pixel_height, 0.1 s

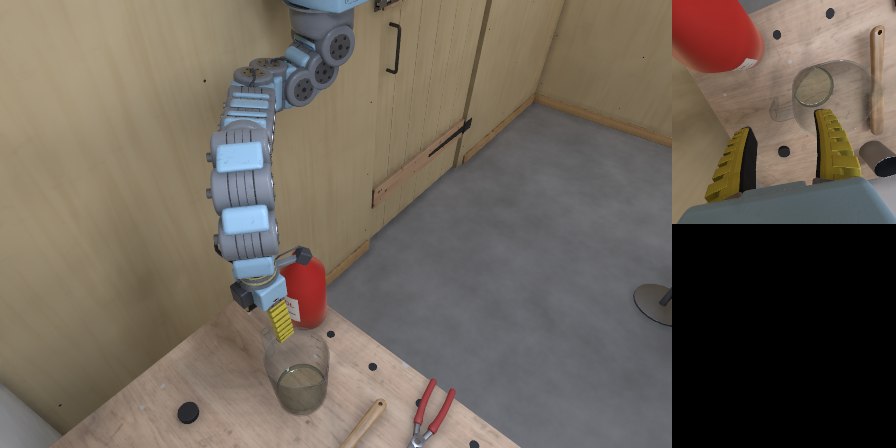R -136 693 461, 0 100 0, 71 0 -71, 72. Camera 874, -1 70 72, 100 2 0

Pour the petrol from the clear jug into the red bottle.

R268323169500500500495
